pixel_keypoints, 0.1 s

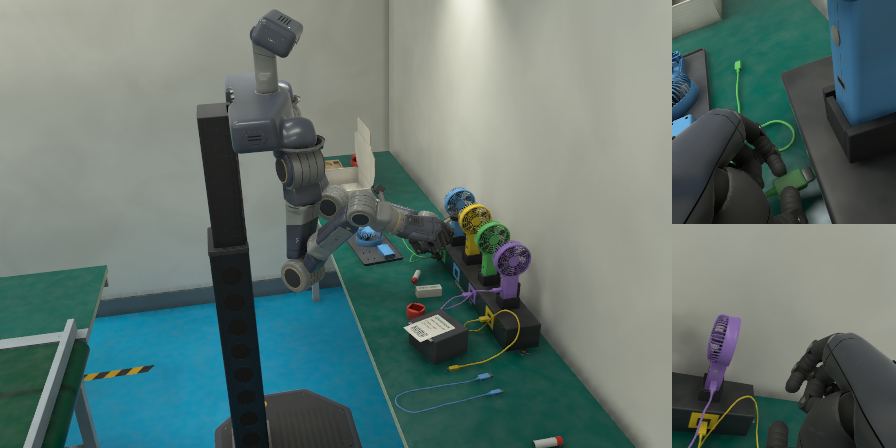R 253 61 1589, 43 68 59, 90 -29 -33, 16, tips 18 25 106, 17 68 107, 7 43 74, -10 40 66, -22 39 60. L 329 112 2111, 37 79 50, 27 42 -87, 5, tips 21 -32 107, 18 -60 108, 6 -45 63, -10 -43 56, -22 -42 51. Base. Camera 1051, -4 -90 -43

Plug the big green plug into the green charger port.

R582486500592539501607531499t500499500i500500500m500500500r500500499l500500499 L588505500599549502598546498t500487493i502511494m500500500r500500500l500500500 B500500500
